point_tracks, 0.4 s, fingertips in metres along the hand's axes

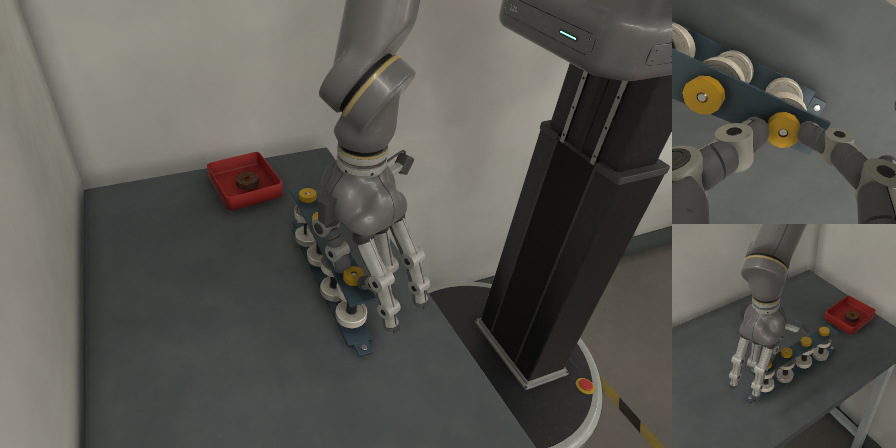R 26 64 722, -3 77 63, 69 47 -55, 22, tips 0 -25 175, 30 96 175, 0 21 177, -30 96 175. Base. Camera 629, 2 -77 -63
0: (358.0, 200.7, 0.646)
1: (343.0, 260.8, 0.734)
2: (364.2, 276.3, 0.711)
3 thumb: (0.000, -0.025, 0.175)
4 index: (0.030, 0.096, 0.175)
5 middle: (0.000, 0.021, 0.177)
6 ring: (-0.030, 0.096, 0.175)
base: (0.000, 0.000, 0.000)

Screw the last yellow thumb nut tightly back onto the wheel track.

0: (357.8, 200.8, 0.646)
1: (354.1, 261.8, 0.732)
2: (352.4, 275.5, 0.711)
3 thumb: (0.000, -0.014, 0.172)
4 index: (0.030, 0.094, 0.176)
5 middle: (0.000, 0.006, 0.172)
6 ring: (-0.030, 0.094, 0.176)
base: (0.000, 0.000, 0.001)
